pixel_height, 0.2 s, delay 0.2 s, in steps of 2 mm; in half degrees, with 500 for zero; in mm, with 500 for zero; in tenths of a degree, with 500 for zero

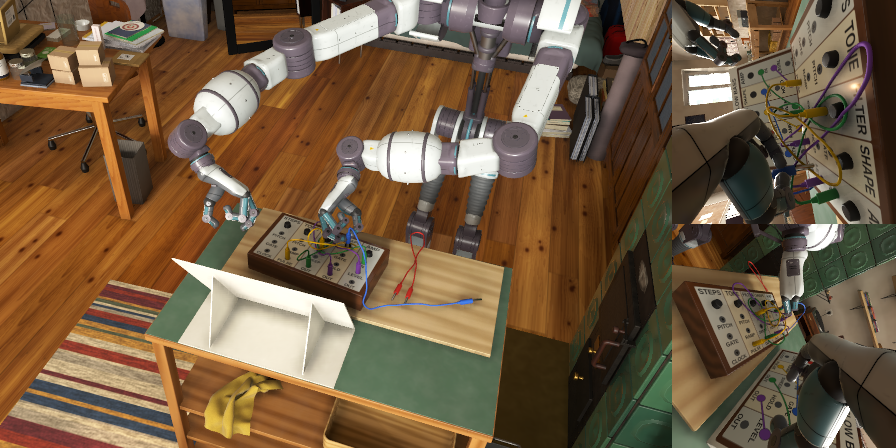R -236 1039 1169, -5 87 -50, 99 0 -12, 35, tips 23 20 140, 23 96 142, 9 54 93. L 84 1088 1190, 45 52 -73, 85 0 52, 0, tips 24 -43 133, 28 -70 135, 9 -56 77. Base. Camera 2044, 3 66 75, 100 -4 0

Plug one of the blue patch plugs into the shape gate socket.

R229226503500500500501t500500500i500500500m500500500 L345241471497499505500t501492496i501509495m500501501 B500500500
